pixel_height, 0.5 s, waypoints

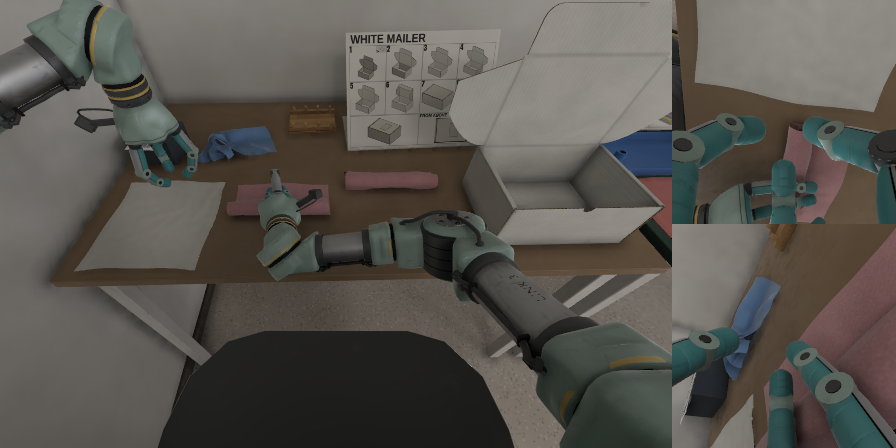R -140 492 515, -21 25 94, 0 97 -26, 31, tips 0 -43 146, 11 4 154, -15 6 155. L -318 378 446, 0 100 0, -64 -1 76, 31, tips 0 24 146, 20 -12 147, -20 -12 147. Base. Head 0 50. Camera 537, 0 77 64, 100 0 0

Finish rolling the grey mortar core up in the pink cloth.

R279184039500500500504t500501499i501508500m499503500 L172171159t500500500i500500500m500500500 B500500500
